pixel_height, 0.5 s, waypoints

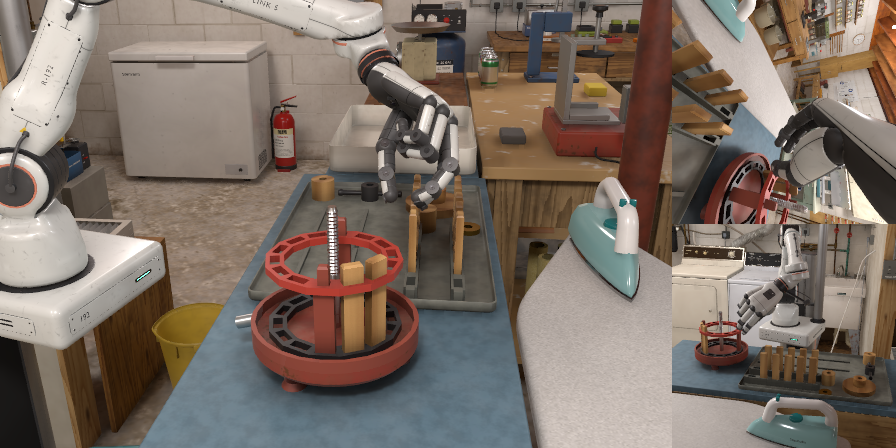R 97 338 945, -25 78 -58, 91 -1 -41, 24, tips 21 44 177, 33 89 178, 9 89 178, -14 57 94, -31 55 84. Base. Camera 538, -1 38 93, 100 2 0

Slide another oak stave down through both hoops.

R416185178503476501500t500501500i500500500m500500500r500500500l501500500 B500500500
